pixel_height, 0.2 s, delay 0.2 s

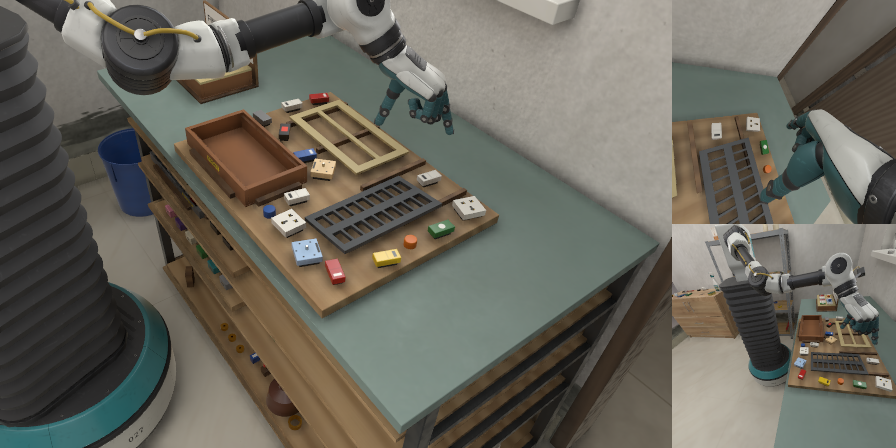R 152 511 818, 0 100 -1, 98 0 -19, 72, tips 15 -12 123, 15 106 124, 6 44 74, -10 40 66, -21 39 60. Base. Camera 743, 3 67 74, 100 -4 0

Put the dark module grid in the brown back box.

R414124231500500500500t500500500i500500500m500500500r500500500l500500500 B513516523
